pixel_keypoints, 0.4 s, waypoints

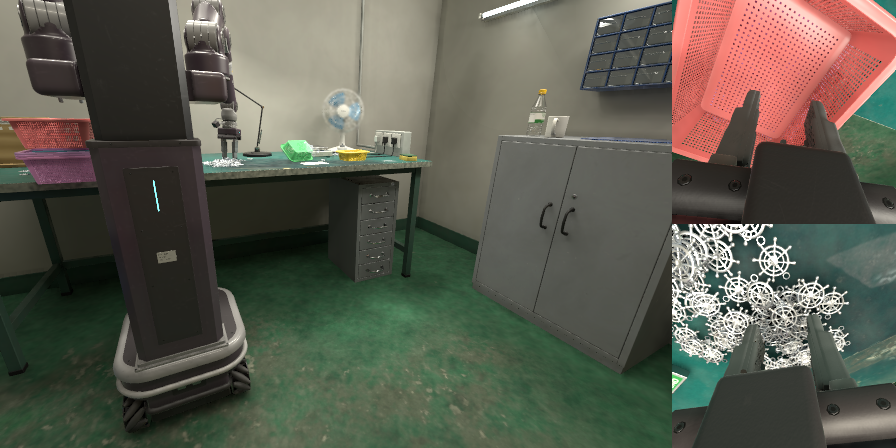R -503 -325 1446, -6 98 21, 98 10 -17, 41. L -919 -433 1059, -1 95 32, 79 -19 58, 43. Base. Camera 963, 2 -95 -32

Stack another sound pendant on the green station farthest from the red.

R393358500388397500399398500 L227255500 B500500500
